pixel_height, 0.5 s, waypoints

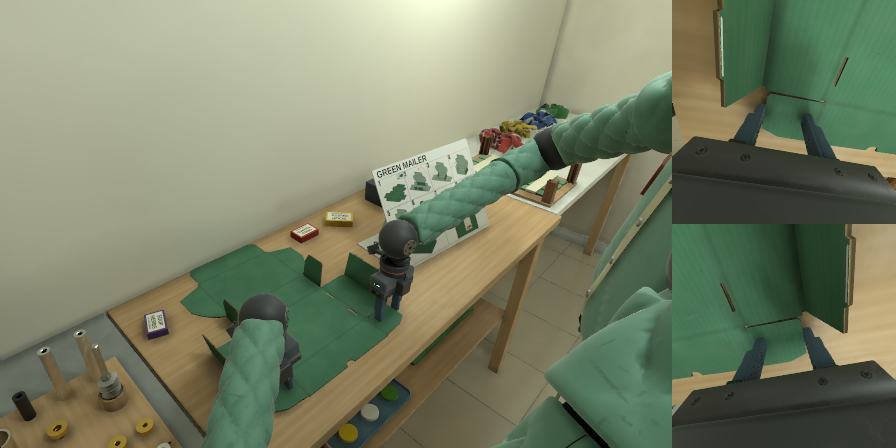R 142 752 811, -4 100 -4, 72 5 69, 52. L -106 752 570, 4 100 4, 72 -6 69, 52. Base. Camera 770, 1 53 85, 100 -2 0

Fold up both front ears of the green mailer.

R382301059499500501498 L282371060502499499498 B500500500
